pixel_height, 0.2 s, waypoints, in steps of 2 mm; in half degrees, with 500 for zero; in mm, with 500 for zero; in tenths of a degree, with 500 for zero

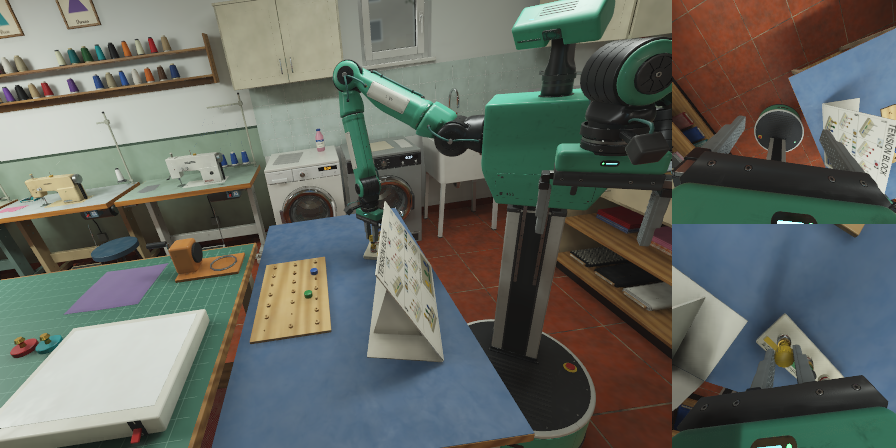R 65 605 1092, 0 100 0, -63 0 78, 26. L 340 258 417, 0 100 0, -86 0 50, 110. Base. Camera 1511, -5 44 90, 99 12 0

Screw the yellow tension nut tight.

R372236453499603500474 L589229627500500500500 B500500500
